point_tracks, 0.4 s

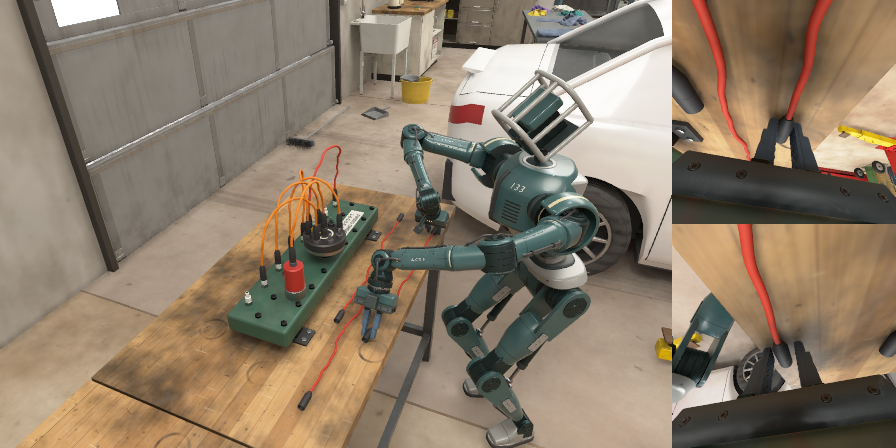R 364 22 1799, 25 50 83, -89 -23 40, 28. L 92 303 1357, -21 97 9, 88 23 -41, 18. Base. Camera 990, -2 -85 -53
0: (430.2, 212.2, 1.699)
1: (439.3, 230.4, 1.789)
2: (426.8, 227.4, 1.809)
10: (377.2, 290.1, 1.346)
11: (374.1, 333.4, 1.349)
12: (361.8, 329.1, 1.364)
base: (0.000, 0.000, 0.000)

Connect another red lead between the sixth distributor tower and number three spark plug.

0: (430.2, 212.2, 1.700)
1: (435.8, 229.6, 1.795)
2: (430.6, 228.4, 1.803)
10: (377.0, 290.2, 1.346)
11: (371.2, 332.6, 1.352)
12: (364.7, 330.3, 1.361)
